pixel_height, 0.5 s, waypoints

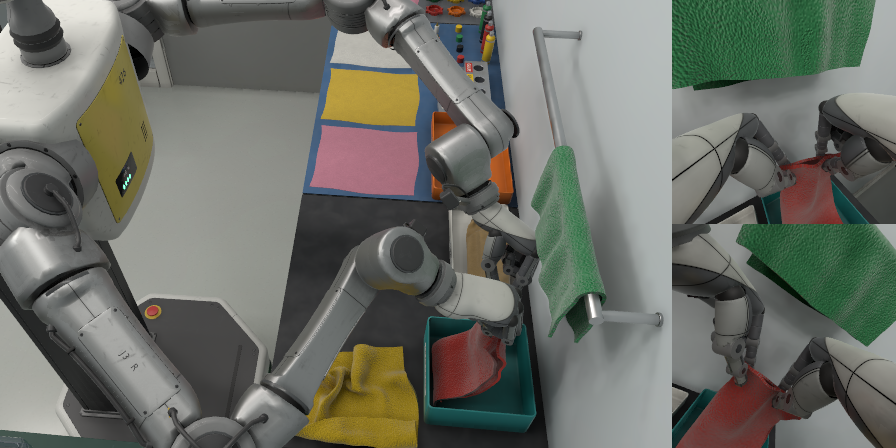R 245 817 474, 34 94 -4, 91 -34 -25, 0, tips 17 39 135, 18 56 136, 7 48 68, -11 47 60. L 263 818 537, -8 85 -52, -96 7 27, 0, tips 16 -38 135, 18 -56 136, 7 -49 68, -11 -47 60. Base. Camera 1036, 0 77 64, 100 0 0

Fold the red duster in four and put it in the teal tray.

R518339201501488498500t503526491i504476490m500500501r500499500 L518301200500489499500t503479493i503520492m500501501r500500500 B500500500
